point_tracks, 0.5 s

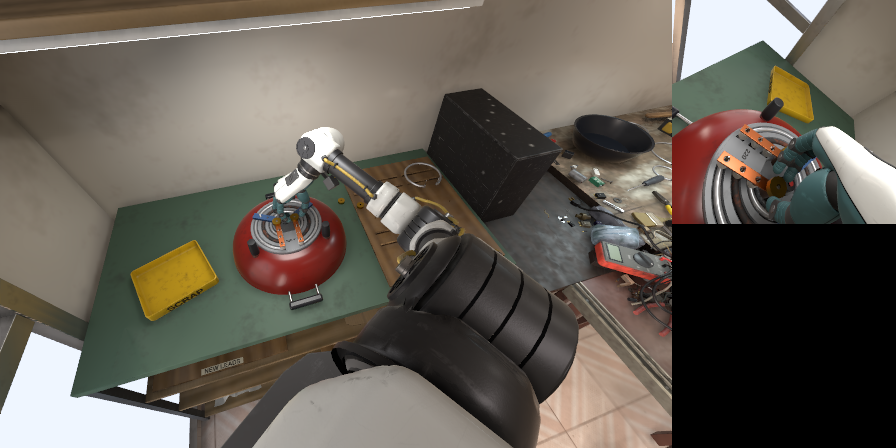R -116 -26 772, 1 63 78, -95 25 -19, 24, tips 15 26 124, 25 66 125, 6 65 125, -10 43 56, -22 42 51. Base. Head -51 51. Camera 732, 0 -63 -78
0: (287.0, 181.4, 0.679)
1: (300.9, 211.7, 0.777)
2: (285.4, 215.5, 0.768)
3: (0.015, 0.026, 0.124)
4: (0.025, 0.066, 0.125)
5: (0.006, 0.065, 0.125)
6: (-0.010, 0.043, 0.056)
7: (-0.022, 0.042, 0.051)
base: (0.000, 0.000, 0.000)
head: (-0.890, 0.888)

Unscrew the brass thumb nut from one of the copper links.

0: (286.9, 180.8, 0.677)
1: (299.4, 217.0, 0.762)
2: (286.8, 209.6, 0.779)
4: (0.024, 0.067, 0.125)
5: (0.006, 0.067, 0.125)
6: (-0.010, 0.041, 0.063)
7: (-0.022, 0.040, 0.055)
